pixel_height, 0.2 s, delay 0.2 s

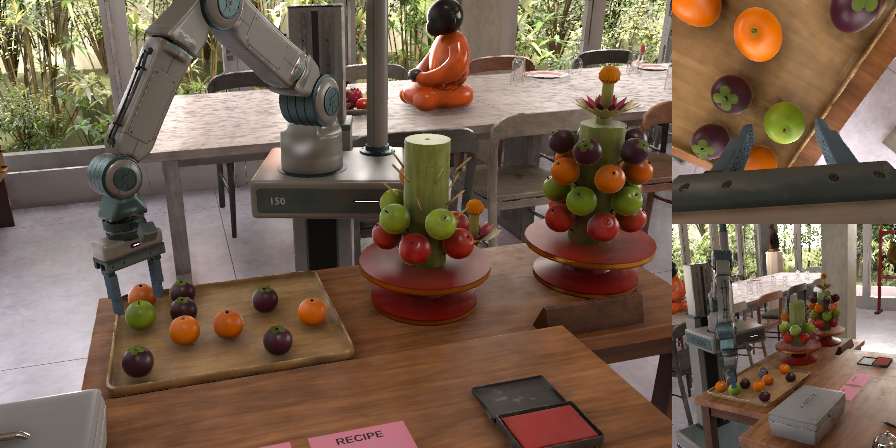R -360 526 1003, 5 100 -4, -67 0 -75, 69. Base. Camera 590, -1 37 93, 100 2 0

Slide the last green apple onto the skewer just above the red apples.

R140313033500500500500 B500500500
